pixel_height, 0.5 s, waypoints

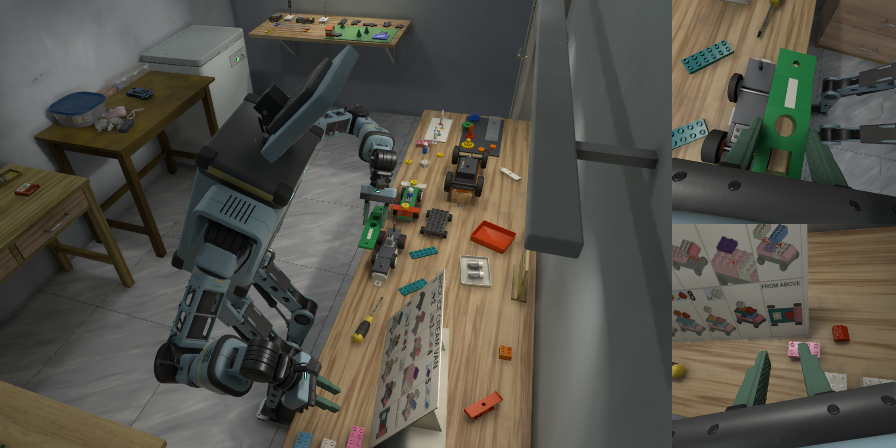R -46 973 555, 69 72 -1, -2 0 -100, 32. L 82 1003 1194, -17 83 -53, -95 0 32, 48. Base. Camera 1127, -3 64 77, 100 4 0

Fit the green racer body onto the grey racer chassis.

R333398154 L387230117500500500490 B500500500
